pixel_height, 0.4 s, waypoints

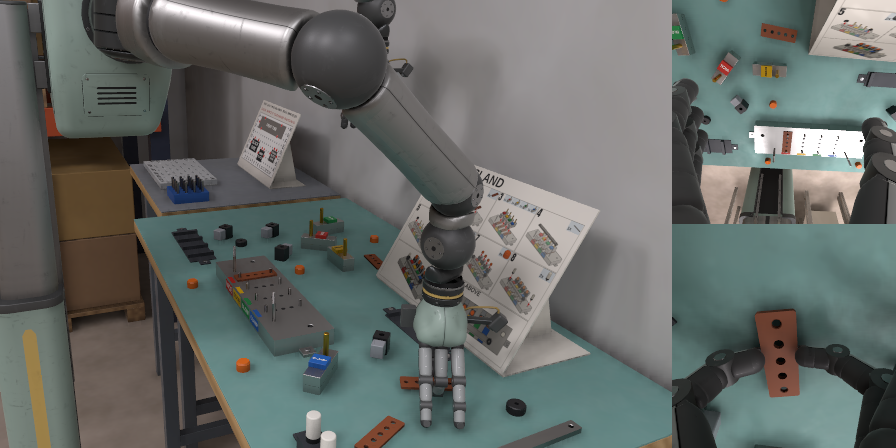R 168 528 806, 0 100 0, -2 0 -100, 22, tips 0 -24 129, 23 97 134, 0 16 130, -23 97 134. L 78 215 1275, 0 100 0, 42 0 -91, 126, tips 0 76 145, 23 -74 147, 0 -74 147, -23 -74 147. Base. Camera 534, 1 32 95, 100 -4 0

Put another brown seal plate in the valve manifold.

R418354045500496500485t500503500i500496503m500496499r500499500 L369126319500500500500 B500500500
